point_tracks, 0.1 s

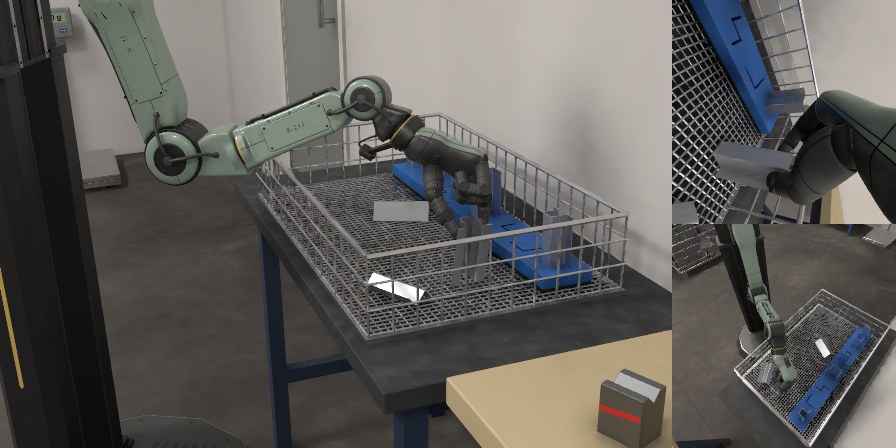R 213 0 1395, 21 94 -27, 95 -14 26, 13, tips 20 32 148, 21 77 150, 8 53 79, -13 50 70. Base. Camera 644, -4 -93 -36
0: (449.2, 154.5, 1.427)
1: (458.3, 224.6, 1.391)
2: (477.3, 221.7, 1.399)
3: (0.020, 0.032, 0.148)
4: (0.021, 0.077, 0.150)
5: (0.008, 0.053, 0.079)
6: (-0.013, 0.050, 0.070)
base: (0.000, 0.000, 0.000)

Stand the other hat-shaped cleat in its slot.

0: (449.3, 154.2, 1.427)
1: (462.1, 223.7, 1.392)
2: (473.5, 222.0, 1.398)
3: (0.019, 0.036, 0.147)
4: (0.021, 0.073, 0.149)
5: (0.008, 0.053, 0.081)
6: (-0.013, 0.050, 0.071)
